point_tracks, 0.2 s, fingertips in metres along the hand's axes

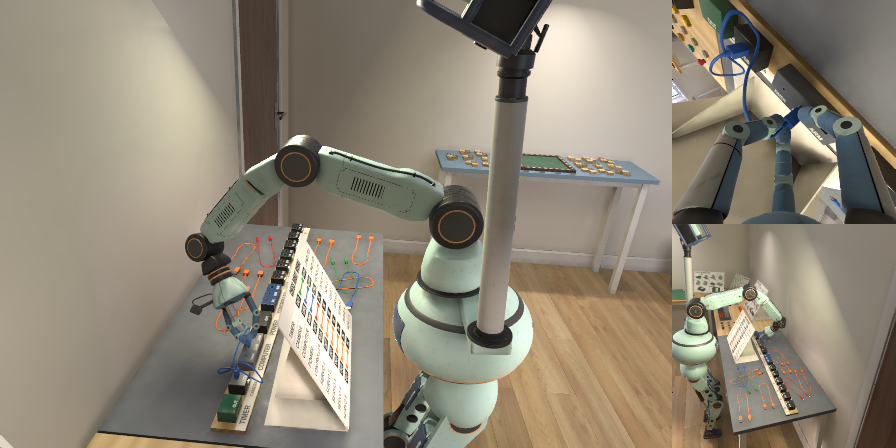R -214 274 1241, 48 87 -13, 16 6 99, 10, tips 0 -8 146, 23 14 148, -4 2 146. Base. Camera 843, 4 -91 -41
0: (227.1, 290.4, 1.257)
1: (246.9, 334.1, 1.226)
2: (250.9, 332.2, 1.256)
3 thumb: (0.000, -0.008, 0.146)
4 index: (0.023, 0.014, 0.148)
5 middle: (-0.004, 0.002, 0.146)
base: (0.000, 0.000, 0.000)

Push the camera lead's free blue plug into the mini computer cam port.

0: (228.6, 290.1, 1.252)
1: (247.9, 334.5, 1.231)
2: (250.3, 333.0, 1.251)
3 thumb: (0.000, -0.001, 0.142)
4 index: (0.009, 0.006, 0.142)
5 middle: (0.006, -0.004, 0.140)
